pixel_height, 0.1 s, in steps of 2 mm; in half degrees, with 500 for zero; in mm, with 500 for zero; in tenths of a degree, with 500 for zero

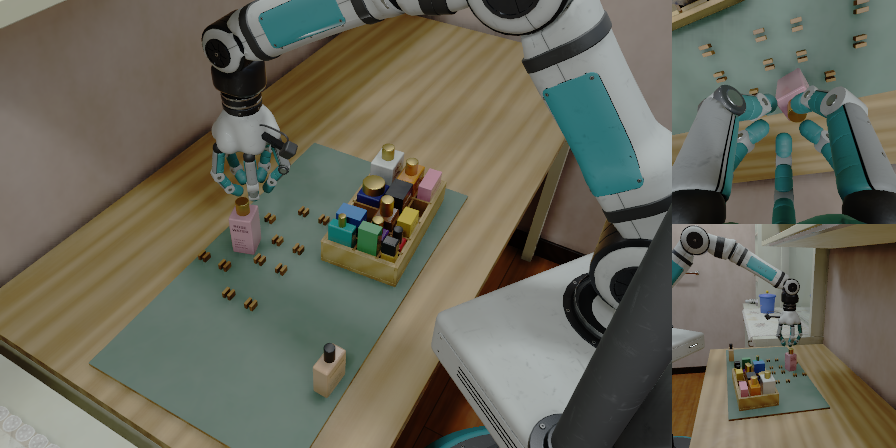R -133 633 770, 1 100 0, -99 1 13, 33, tips 0 -24 147, 23 -7 146, 14 20 146, -14 19 147, -23 -7 147. Base. Camera 1545, 1 69 73, 100 -1 0

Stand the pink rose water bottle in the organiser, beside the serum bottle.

R240188450500497501501t500501499i500500500m500499500r500500500l500500500 B500500500
